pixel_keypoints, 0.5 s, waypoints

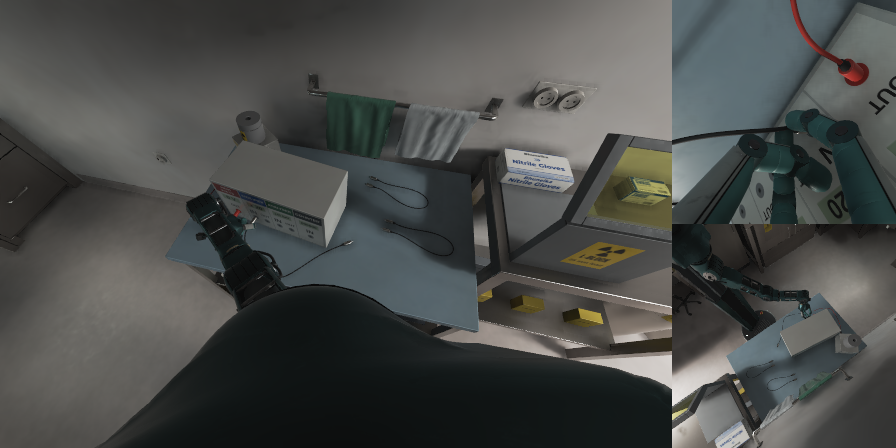R -306 14 872, 22 -6 97, 29 -95 -12, 17, tips 0 30 107, 9 5 153, -9 5 153. Base. Camera 812, 0 -51 -86

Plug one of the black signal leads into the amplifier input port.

R389509500411510500413499501t500499498i481490488m518489489 B500500500
